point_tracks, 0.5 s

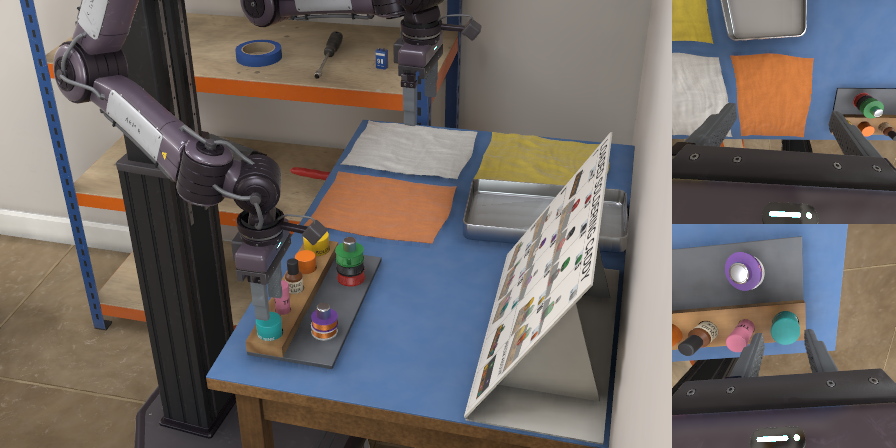R -103 118 1468, 4 84 54, -29 53 -80, 47. L 149 -211 1679, 4 84 54, -37 51 -78, 110. Base. Camera 1755, -4 -84 -54
0: (261.3, 234.7, 1.403)
1: (275.1, 287.2, 1.495)
2: (260.2, 313.1, 1.441)
10: (420.2, 38.2, 1.615)
11: (408.4, 118.7, 1.629)
12: (430.4, 87.8, 1.730)
base: (0.000, 0.000, 0.000)

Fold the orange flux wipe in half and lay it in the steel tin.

0: (289.7, 197.5, 1.394)
1: (301.7, 252.7, 1.486)
2: (287.6, 277.4, 1.432)
10: (420.6, 38.2, 1.615)
11: (408.8, 118.7, 1.629)
12: (430.8, 87.9, 1.730)
